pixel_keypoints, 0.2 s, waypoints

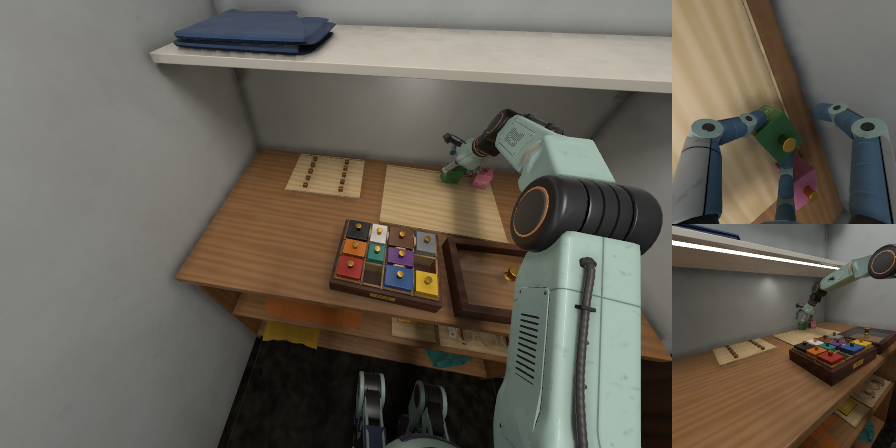R 413 -205 784, 0 8 100, 87 -50 3, 64, tips 0 -31 145, 40 23 147, -34 24 148. Base. Camera 560, 0 -62 -78

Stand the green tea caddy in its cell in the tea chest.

R636401464606427470623413469t500507498i500500500m508491498 B500500500
